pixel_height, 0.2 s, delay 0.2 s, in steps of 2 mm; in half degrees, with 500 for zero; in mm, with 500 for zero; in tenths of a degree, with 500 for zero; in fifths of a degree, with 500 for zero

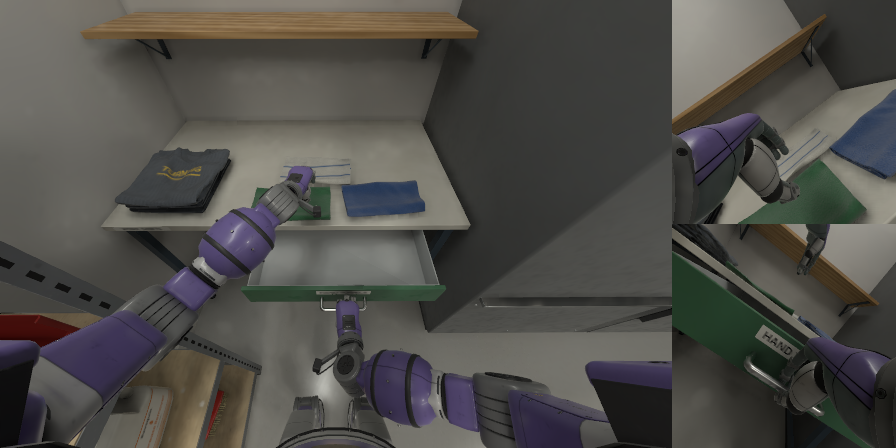R 21 727 228, 0 90 44, 0 -44 90, 2, tips 15 40 123, 21 56 124, 4 57 124, -13 59 122. L -82 477 516, 8 88 47, -14 48 -87, 44, tips 15 -17 125, 21 -76 126, 4 -76 125, -13 -77 122. Base. Head 0 52. Camera 1428, 0 78 62, 100 0 0

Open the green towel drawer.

R342312351500500500498t502525488i499487494m501494497r501494498 L309188476500500500501t500500500i500500500m500501500r500501500 B500500500
